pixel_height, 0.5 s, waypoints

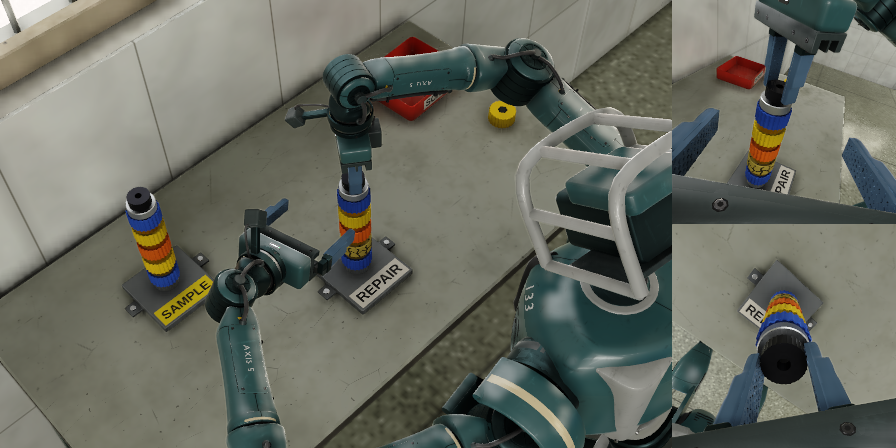R -21 1118 973, 0 100 0, -13 0 99, 37. L -82 1095 862, 52 27 81, 85 -1 -53, 110. Base. Camera 1375, -3 79 62, 100 4 0

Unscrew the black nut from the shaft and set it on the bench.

R352176257500500500515 L314222280 B500500500
